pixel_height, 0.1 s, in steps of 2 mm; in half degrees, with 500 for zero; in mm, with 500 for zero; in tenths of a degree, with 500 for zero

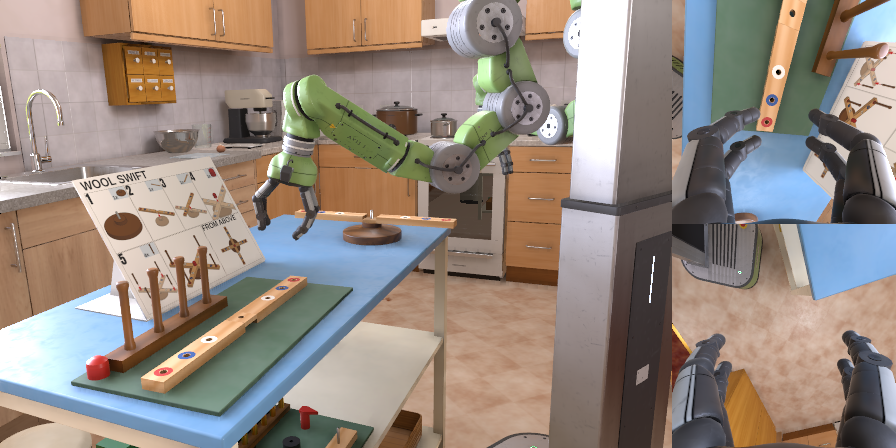R 440 230 1690, -3 100 -1, -76 -2 65, 126, tips 18 -74 147, 18 74 147, -18 74 147, -18 -74 147. L -115 251 1089, -25 97 6, -96 -26 13, 54, tips 18 35 147, 18 -35 147, -18 -35 146, -18 35 147. Base. Camera 1209, -1 22 97, 100 3 0

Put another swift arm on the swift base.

R483167489 L270230481495515491501i500500500m500500500r500500500 B500500500
